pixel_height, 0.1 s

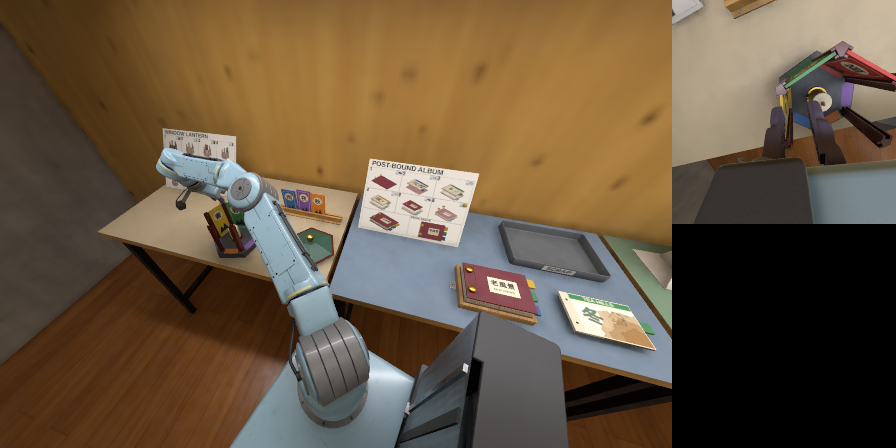R -459 540 704, 15 92 35, 93 -1 -37, 24. Camera 738, 0 69 72, 100 0 0

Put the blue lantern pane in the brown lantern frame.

R228193199493467500500
